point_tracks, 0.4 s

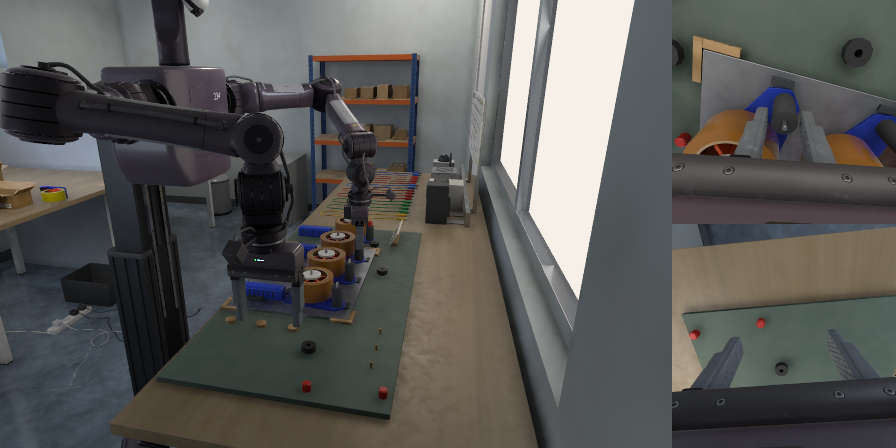R -108 147 724, 1 95 32, -97 -7 22, 84. L 69 55 1299, 1 95 32, -6 32 -94, 32. Base. Camera 551, -1 -95 -32
0: (264.0, 244.9, 0.685)
1: (299.2, 317.3, 0.712)
2: (238.7, 310.1, 0.736)
10: (359.0, 202.3, 1.261)
11: (358.6, 245.2, 1.275)
12: (358.8, 238.8, 1.324)
base: (0.000, 0.000, 0.000)

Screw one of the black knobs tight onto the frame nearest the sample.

0: (263.5, 244.9, 0.685)
1: (298.7, 317.4, 0.712)
2: (238.3, 310.2, 0.735)
10: (362.8, 183.6, 1.273)
11: (363.9, 227.1, 1.280)
12: (361.0, 219.9, 1.342)
